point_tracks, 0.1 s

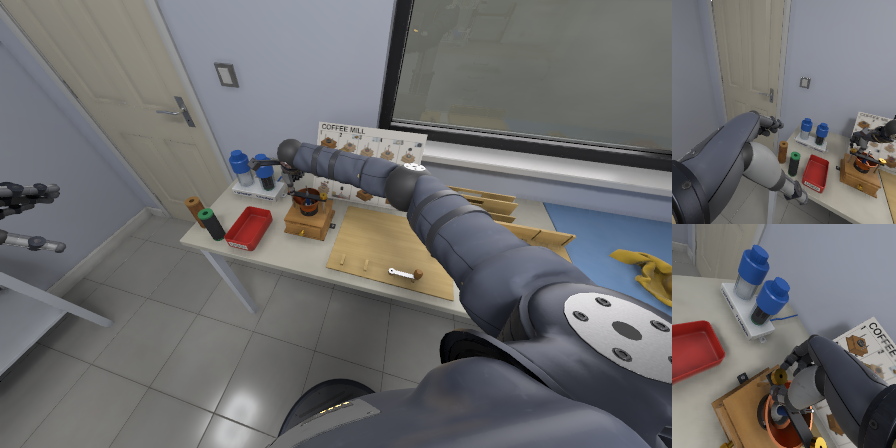R -156 -126 788, 0 66 75, -27 -73 63, 16, tips 17 26 124, 15 68 126, 7 45 70, -10 42 61, -21 41 56. L -470 -11 369, 53 2 85, 50 80 -33, 96, tips 15 12 123, 21 -106 124, 4 -106 125, -13 -107 122, -28 -104 102. Base. Head -24 49. Camera 672, 0 -66 -75
0: (284.7, 157.2, 0.697)
1: (291.3, 190.5, 0.777)
2: (289.8, 184.0, 0.799)
3: (0.017, 0.026, 0.124)
4: (0.015, 0.068, 0.126)
5: (0.007, 0.045, 0.070)
6: (-0.010, 0.042, 0.061)
7: (-0.021, 0.041, 0.056)
10: (-111.9, 211.5, 0.267)
11: (53.0, 245.5, 0.350)
12: (47.2, 189.5, 0.388)
13: (0.015, 0.012, 0.123)
14: (0.021, -0.106, 0.124)
15: (0.004, -0.106, 0.125)
16: (-0.013, -0.107, 0.122)
17: (-0.028, -0.104, 0.102)
base: (0.000, 0.000, 0.000)
head: (-0.418, 0.853)

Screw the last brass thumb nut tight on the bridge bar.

0: (284.9, 157.1, 0.698)
1: (291.4, 190.0, 0.778)
2: (290.1, 184.2, 0.799)
3: (0.002, 0.029, 0.124)
4: (0.029, 0.064, 0.126)
5: (0.007, 0.045, 0.069)
7: (-0.021, 0.041, 0.055)
10: (-111.7, 211.4, 0.267)
11: (53.2, 245.4, 0.350)
12: (47.3, 189.4, 0.388)
